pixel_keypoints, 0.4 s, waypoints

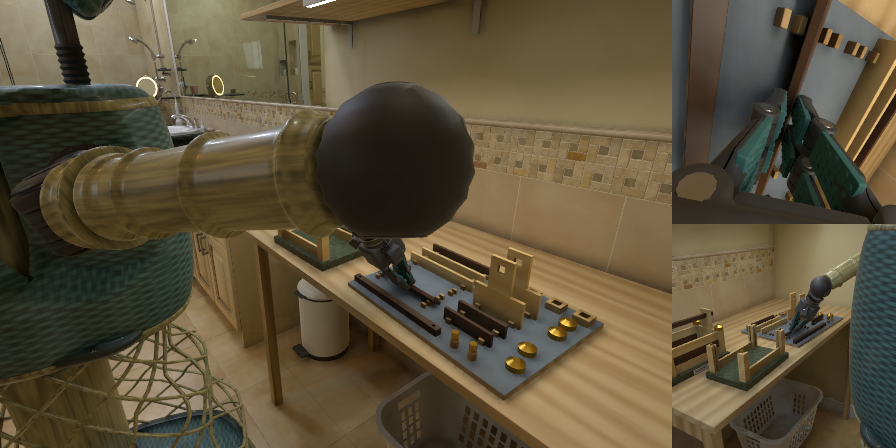R 156 129 895, 47 67 57, 69 -68 23, 8. Base. Camera 491, -3 -93 -36

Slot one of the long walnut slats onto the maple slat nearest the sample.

R544509486561564488567555486 B500500500
